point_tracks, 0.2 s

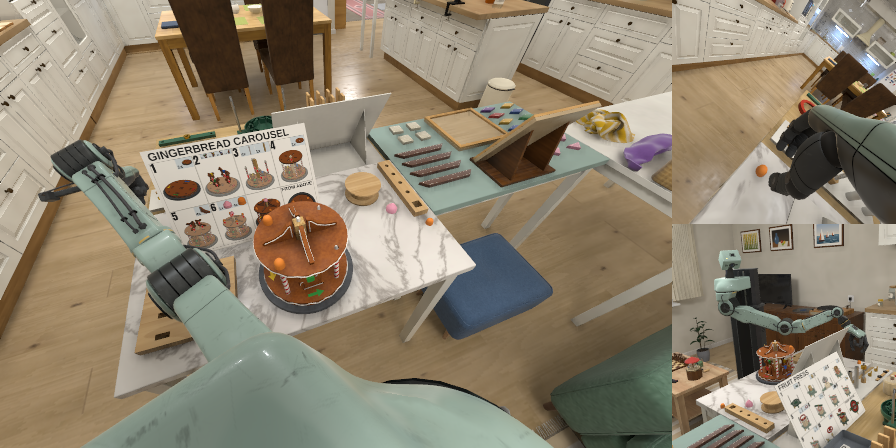R -577 -48 748, -1 65 76, -49 -67 56, 38, tips 19 28 149, 31 85 150, 8 85 150, -14 49 80. Base. Head 54 50. Camera 640, 0 -64 -77
0: (108.3, 173.8, 0.656)
1: (136.5, 213.0, 0.732)
2: (135.3, 200.4, 0.764)
3: (0.019, 0.028, 0.149)
4: (0.031, 0.085, 0.150)
5: (0.008, 0.085, 0.150)
6: (-0.014, 0.049, 0.080)
base: (0.000, 0.000, 0.000)
head: (0.938, 0.873)

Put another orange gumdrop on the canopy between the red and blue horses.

0: (108.5, 173.5, 0.656)
1: (136.7, 212.9, 0.731)
2: (135.4, 200.1, 0.764)
5: (0.009, 0.085, 0.150)
